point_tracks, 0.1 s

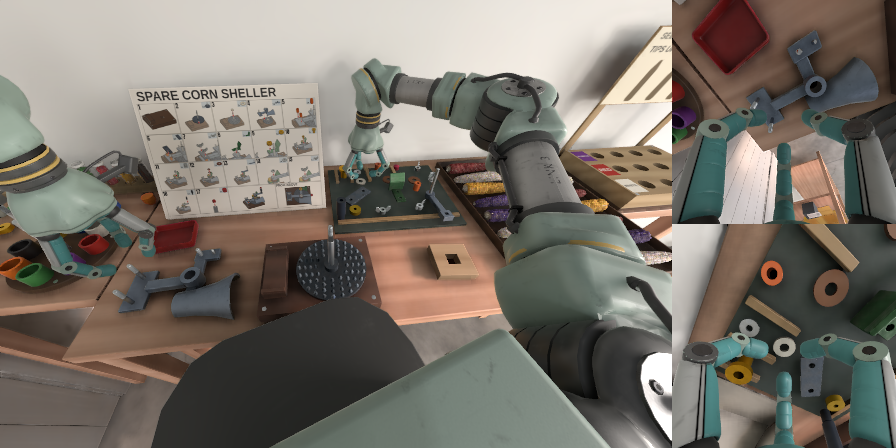R 79 -150 672, 0 68 73, 18 72 -67, 39, tips 0 -28 133, 24 14 132, -24 14 133. L -349 47 372, 0 68 74, 99 -12 11, 46, tips 0 32 147, 27 -16 147, -27 -15 147. Base. Head -22 47. Camera 428, 0 -68 -73
0: (365.2, 134.3, 0.584)
1: (358.7, 167.6, 0.692)
2: (363.9, 179.0, 0.652)
3: (0.000, -0.028, 0.133)
4: (0.024, 0.014, 0.132)
5: (-0.024, 0.014, 0.133)
10: (58.9, 196.1, 0.283)
11: (146.1, 248.7, 0.375)
12: (102.3, 254.1, 0.368)
13: (0.000, 0.032, 0.147)
14: (0.027, -0.016, 0.147)
15: (-0.027, -0.015, 0.147)
base: (0.000, 0.000, 0.000)
head: (-0.384, 0.821)

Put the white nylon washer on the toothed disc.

0: (363.9, 139.3, 0.590)
1: (357.6, 171.3, 0.698)
2: (362.8, 182.8, 0.659)
3: (0.000, -0.028, 0.132)
10: (58.8, 196.1, 0.283)
11: (146.3, 248.7, 0.375)
12: (102.0, 254.2, 0.368)
13: (0.000, 0.031, 0.147)
14: (0.028, -0.016, 0.147)
15: (-0.027, -0.016, 0.147)
